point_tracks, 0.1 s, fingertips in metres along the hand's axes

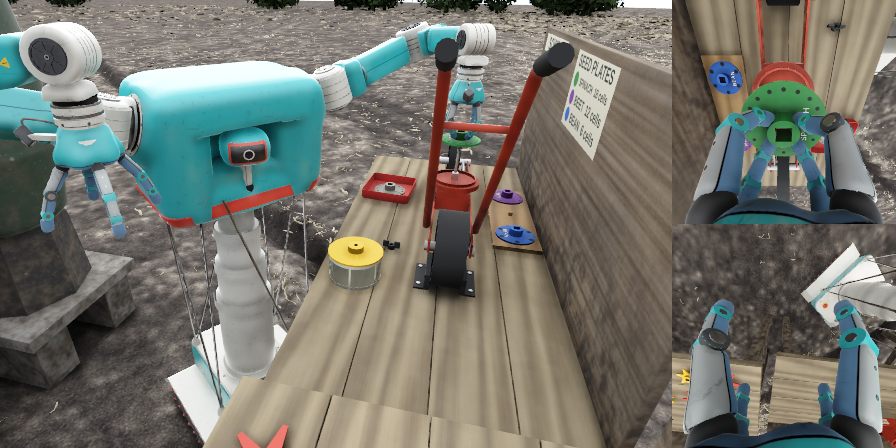R -336 -21 629, -1 88 47, 78 -29 56, 126, tips 0 -73 123, 72 0 123, 0 72 123, -72 0 123. L 312 -229 1079, -2 88 47, -86 23 -46, 27, tips 0 22 123, 23 0 123, 0 -18 123, -18 0 122. Base. Camera 1302, 1 -88 -47
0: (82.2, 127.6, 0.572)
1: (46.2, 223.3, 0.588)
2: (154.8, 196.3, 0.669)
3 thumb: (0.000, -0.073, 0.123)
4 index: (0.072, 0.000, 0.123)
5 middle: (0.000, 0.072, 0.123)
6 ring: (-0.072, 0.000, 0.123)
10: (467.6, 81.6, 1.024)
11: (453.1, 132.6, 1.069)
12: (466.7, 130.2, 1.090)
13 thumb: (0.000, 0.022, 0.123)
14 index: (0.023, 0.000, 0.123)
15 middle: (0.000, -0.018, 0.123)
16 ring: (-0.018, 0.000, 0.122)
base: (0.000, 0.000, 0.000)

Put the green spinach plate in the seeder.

0: (82.3, 127.7, 0.572)
1: (46.2, 223.4, 0.588)
2: (154.8, 196.4, 0.669)
10: (467.7, 82.5, 1.025)
11: (455.4, 133.0, 1.073)
12: (464.6, 131.4, 1.088)
13 thumb: (0.000, 0.006, 0.116)
14 index: (0.001, 0.003, 0.112)
15 middle: (0.003, 0.000, 0.114)
16 ring: (-0.003, 0.003, 0.115)
